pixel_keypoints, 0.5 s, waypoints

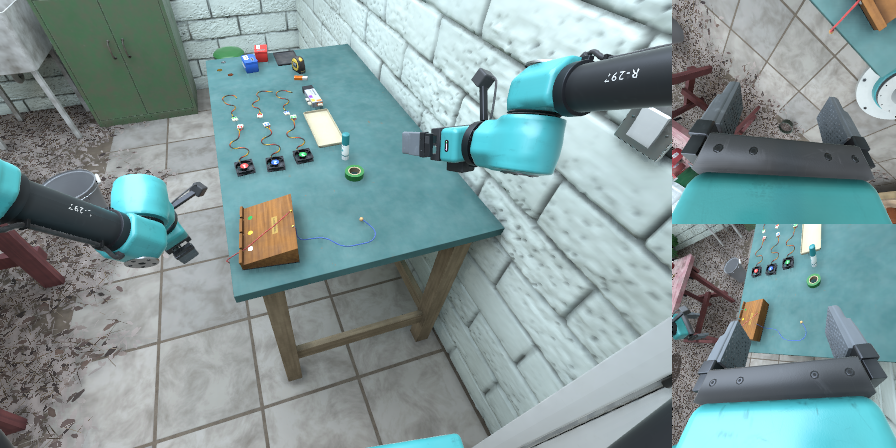R 176 -157 644, -49 -25 83, 87 -20 45, 94. L -356 32 765, -11 37 92, 66 72 -21, 94. Camera 720, 0 -67 -74

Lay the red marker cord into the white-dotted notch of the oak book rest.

done
